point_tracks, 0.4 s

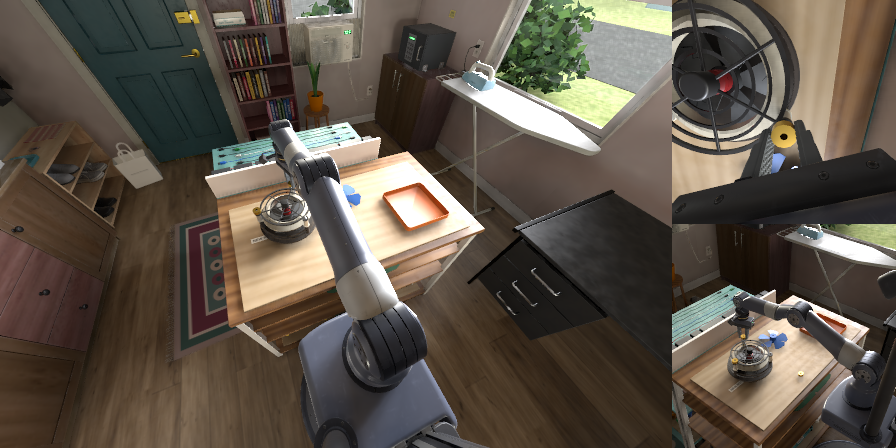R -185 -171 929, 0 62 78, -64 -60 48, 28. Base. Head -22 52. Camera 796, 0 -62 -79
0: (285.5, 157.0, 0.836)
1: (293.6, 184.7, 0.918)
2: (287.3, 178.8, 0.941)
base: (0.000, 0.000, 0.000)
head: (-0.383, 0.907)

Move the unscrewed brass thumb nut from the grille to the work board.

0: (283.5, 151.4, 0.814)
1: (291.5, 179.9, 0.898)
2: (286.2, 174.8, 0.918)
head: (-0.380, 0.904)
